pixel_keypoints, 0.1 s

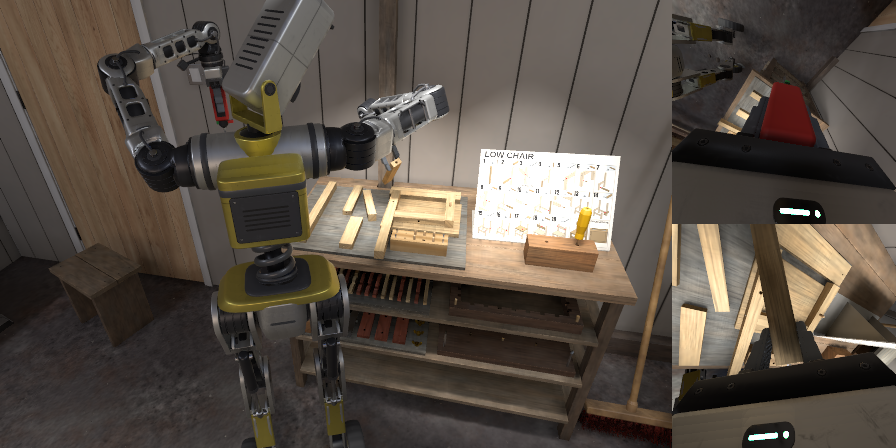R 198 -209 1528, 43 77 46, 83 -54 13, 34. L -354 -364 1353, 7 85 53, -17 -51 84, 42. Base. Camera 1620, -4 -85 -53

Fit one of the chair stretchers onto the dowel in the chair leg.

R555357497568407483577397488 L377261499385318496385326502
